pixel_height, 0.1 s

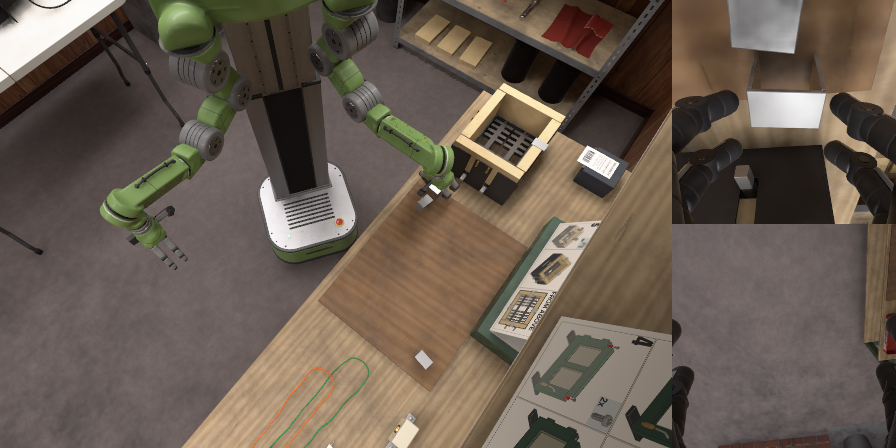R -541 1149 437, 0 100 0, 69 0 -72, 126, tips 18 -74 147, 18 74 147, -18 74 147, -18 -74 147. L 309 1246 681, 22 95 21, -69 0 72, 58, tips 18 37 146, 18 -37 146, -18 -37 147, -18 37 147. Base. Camera 1305, -3 92 40, 100 3 0

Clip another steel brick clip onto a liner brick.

R163244156500500500500 L438183059500500500482t500491500i500510501m500500500r500500500 B500500500
